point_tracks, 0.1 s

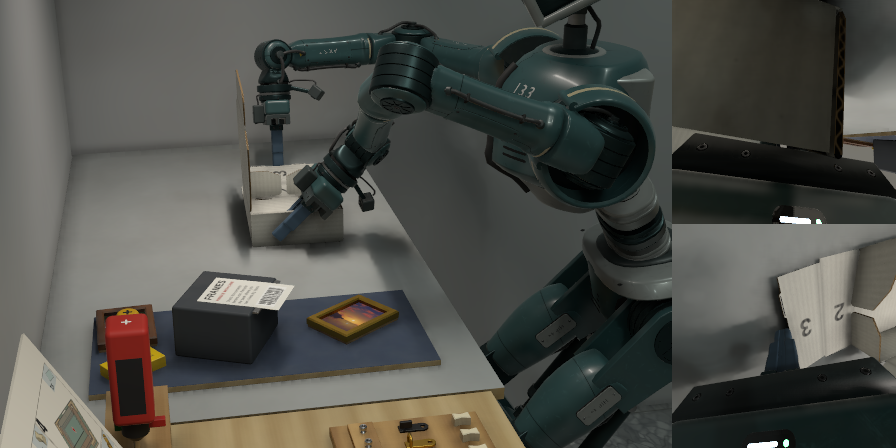R -116 -126 2111, 4 99 11, 14 10 -98, 0. L -94 11 1785, -70 69 16, 15 37 -92, 9. Base. Camera 1505, -1 -93 -38
0: (274.1, 99.8, 2.097)
1: (276.6, 159.9, 2.120)
2: (277.5, 160.4, 2.101)
10: (329.1, 179.7, 1.765)
11: (280.2, 232.7, 1.771)
12: (278.5, 226.2, 1.798)
base: (0.000, 0.000, 0.000)

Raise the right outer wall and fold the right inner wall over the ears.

0: (273.0, 95.5, 2.096)
1: (276.7, 156.2, 2.104)
2: (277.6, 155.3, 2.084)
10: (329.5, 183.5, 1.768)
11: (280.1, 235.0, 1.778)
12: (278.9, 230.5, 1.796)
